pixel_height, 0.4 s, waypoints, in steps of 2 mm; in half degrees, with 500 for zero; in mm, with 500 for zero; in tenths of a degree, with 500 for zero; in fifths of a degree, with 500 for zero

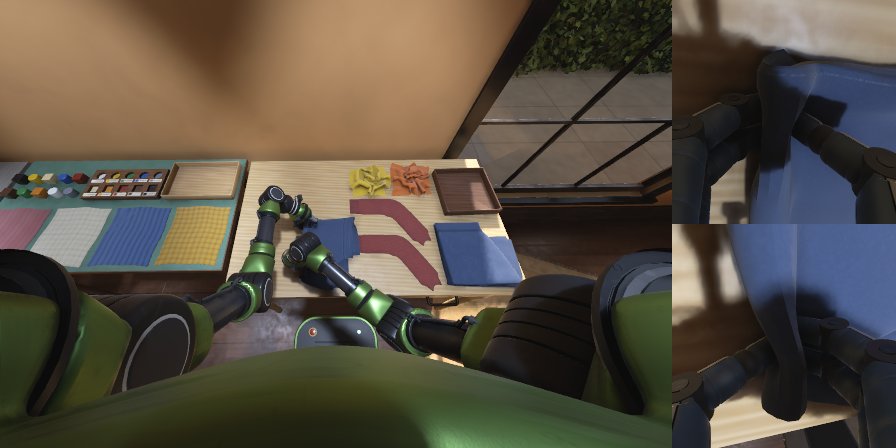R -124 872 267, 17 98 3, 99 -17 0, 4, tips 0 -9 140, 12 12 144, -12 12 144. L -123 874 453, 16 99 0, 99 -16 0, 5, tips 0 9 142, 12 -12 145, -12 -13 144. Base. Head 0 62. Camera 1694, 0 88 47, 100 0 0

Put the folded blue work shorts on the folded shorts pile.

R305266411500500500496t500521489i500482492m500480491 L307225410500500500495t500477486i500521490m500520491 B500500500
